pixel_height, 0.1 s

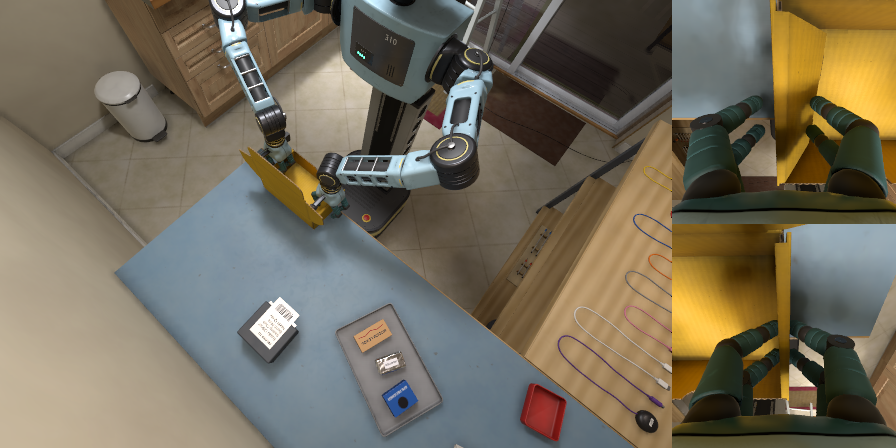R -155 913 587, 0 100 0, -75 0 66, 2, tips 19 -9 130, 19 10 130, -19 10 130, -19 -9 131. L 12 924 441, -1 100 0, -75 -1 66, 48, tips 19 34 131, 19 -30 130, -19 -30 131, -19 34 131. Base. Camera 963, 3 93 38, 100 -3 0

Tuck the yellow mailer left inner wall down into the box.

R280164050500500500498t500526484i500460467m500463473r500538469 L329205038500500500488t500494500i500507499m500507499r500490499
